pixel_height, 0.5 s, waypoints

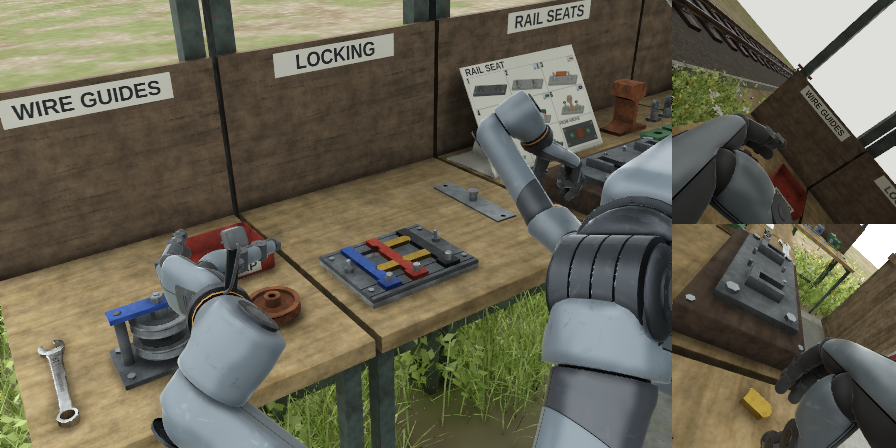R 439 581 1266, -1 100 0, 98 1 18, 40, tips 17 19 123, 26 75 124, 6 75 124, -13 40 66. L -153 356 670, 29 11 95, 96 -10 -28, 96, tips 17 13 122, 29 -106 124, 6 -107 125, -18 -107 121. Base. Camera 663, -2 44 90, 100 6 0

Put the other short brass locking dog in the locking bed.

R563204045501519499499t500500500i500500500m500500500r500500500 L223246308 B500500500
